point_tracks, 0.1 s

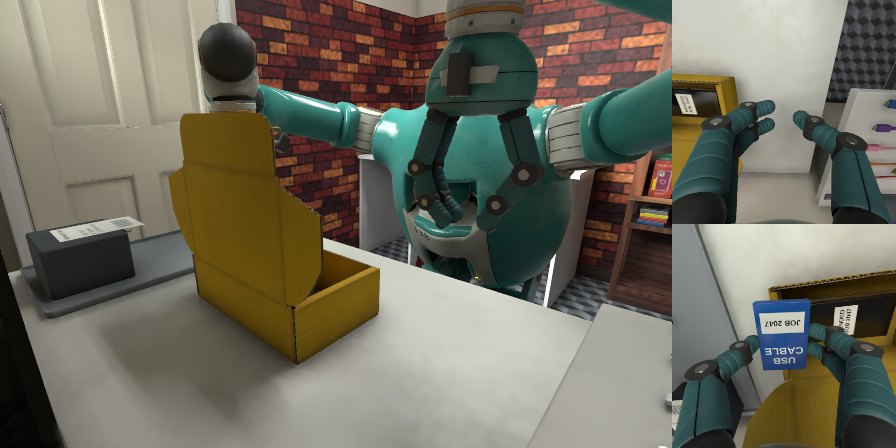R -135 2 549, 2 95 31, 66 22 -72, 50, tips 0 -35 145, 12 33 146, -12 32 147. L 122 -11 343, 2 96 29, 72 19 -67, 19, tips 0 19 145, 12 -18 146, -12 -18 147. Base. Camera 252, -2 -96 -30
0: (236.2, 142.6, 0.512)
1: (233.7, 219.7, 0.574)
2: (256.5, 230.1, 0.524)
3: (0.000, -0.035, 0.145)
4: (0.012, 0.033, 0.146)
5: (-0.012, 0.032, 0.147)
10: (478.2, 72.2, 0.309)
11: (487.5, 214.5, 0.330)
12: (447.0, 207.6, 0.356)
13: (0.000, 0.019, 0.145)
14: (0.012, -0.018, 0.146)
15: (-0.012, -0.018, 0.147)
base: (0.000, 0.000, 0.000)

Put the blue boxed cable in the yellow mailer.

0: (256.4, 149.2, 0.470)
1: (253.0, 233.4, 0.525)
2: (275.5, 242.6, 0.487)
3: (0.000, -0.022, 0.143)
4: (0.012, 0.024, 0.145)
5: (-0.012, 0.022, 0.145)
10: (478.2, 73.2, 0.309)
11: (487.4, 215.4, 0.330)
12: (447.0, 208.4, 0.356)
